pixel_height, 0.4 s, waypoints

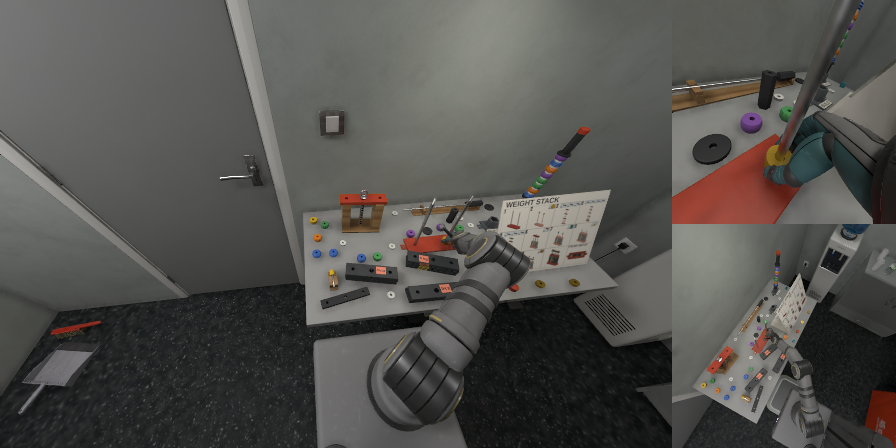R 474 764 585, -22 88 42, 88 0 47, 26, tips 13 18 104, 17 55 106, 4 57 105. Base. Camera 790, 0 75 66, 100 0 0

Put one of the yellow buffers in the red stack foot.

R446238028500500500499t500499500i500500500m500501500
